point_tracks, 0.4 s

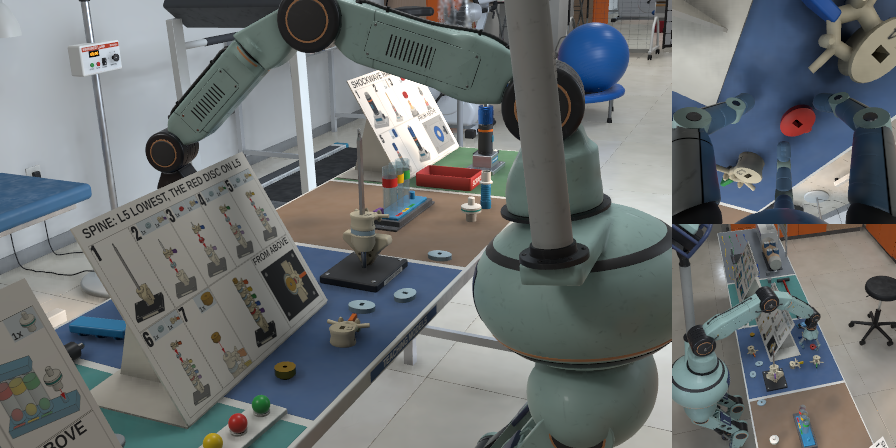R -272 105 1487, 5 95 32, -91 -8 40, 71, tips 0 -43 147, 38 22 146, -38 21 146. Base. Camera 590, -5 -94 -32
0: (180.3, 218.3, 1.448)
1: (208.7, 282.4, 1.469)
2: (167.4, 277.0, 1.505)
3: (0.000, -0.043, 0.147)
4: (0.038, 0.022, 0.146)
5: (-0.038, 0.021, 0.146)
base: (0.000, 0.000, 0.000)

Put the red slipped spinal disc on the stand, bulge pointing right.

0: (180.9, 223.1, 1.451)
1: (209.3, 287.1, 1.472)
2: (167.8, 281.5, 1.508)
3: (0.000, -0.044, 0.147)
4: (0.038, 0.022, 0.147)
